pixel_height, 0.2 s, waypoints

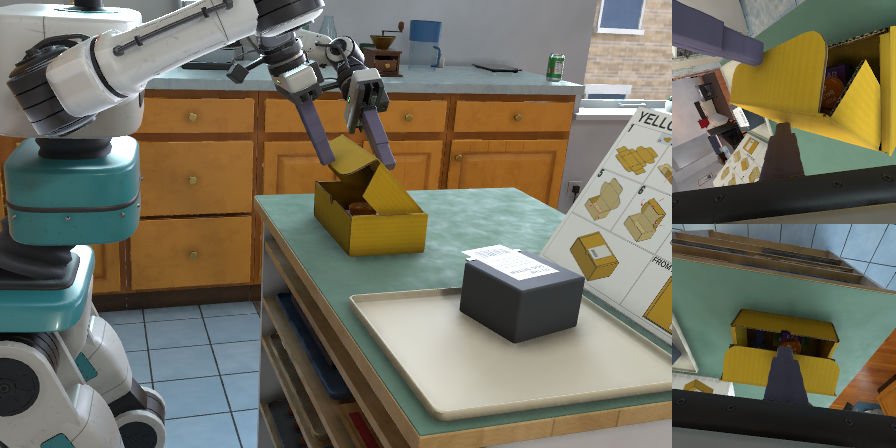R 0 287 1217, 42 90 13, -30 0 95, 0. L 108 300 1251, 32 63 -71, -9 76 64, 0. Base. Camera 433, 2 32 95, 100 -6 0

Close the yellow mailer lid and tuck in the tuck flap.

R324161136501500499500 L383165127500500501501 B500500500
